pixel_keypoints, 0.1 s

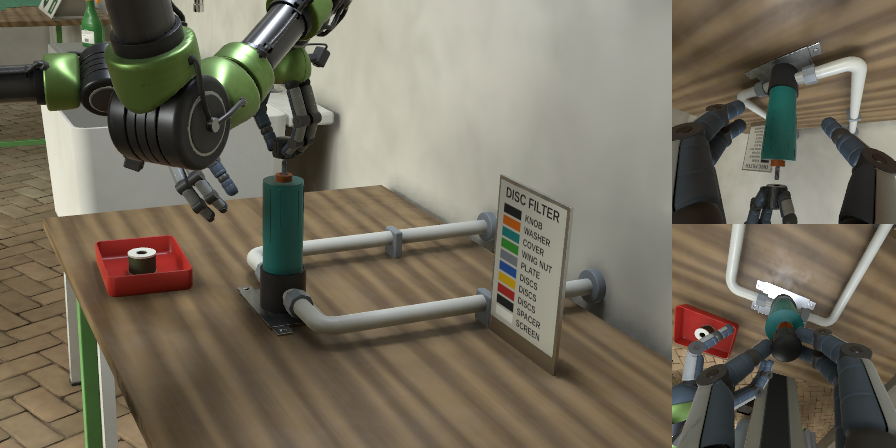R -75 -115 1417, 0 95 31, 76 21 -62, 23, tips 0 -20 144, 12 20 146, -12 20 146. L -166 -40 1454, 59 79 18, 13 -31 94, 84, tips 0 51 145, 12 -50 146, -12 -50 146. Base. Camera 594, 3 -95 -32

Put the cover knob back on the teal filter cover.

R444265504438390500453394506t500516494i500485495m500486495 L334359500393442501376474498t500500500i500499500m500500500 B500500500
